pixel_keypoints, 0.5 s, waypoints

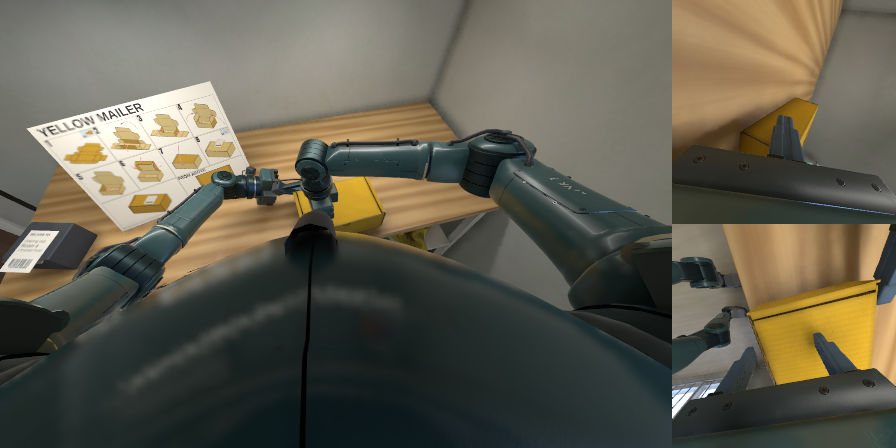R -42 -17 607, 0 50 87, -29 -83 48, 80. L -116 -107 699, 88 -1 48, 39 -55 -74, 0. Base. Head -4 60. Camera 1383, 0 -50 -86

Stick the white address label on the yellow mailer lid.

R504420376505496394503450401 L382424326433431340431439344 B500500500
